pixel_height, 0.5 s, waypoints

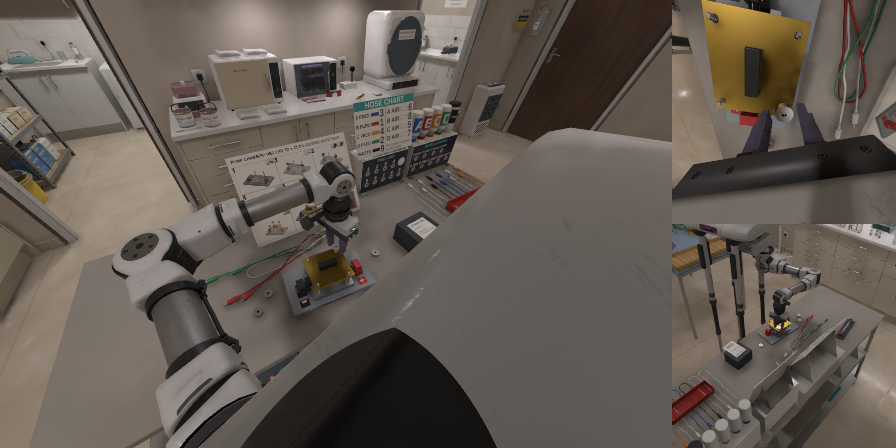R 2 497 425, 0 100 0, -72 0 69, 36. Base. Camera 595, 0 69 72, 100 0 0

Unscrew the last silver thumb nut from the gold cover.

R335247088500501500500 B500500500
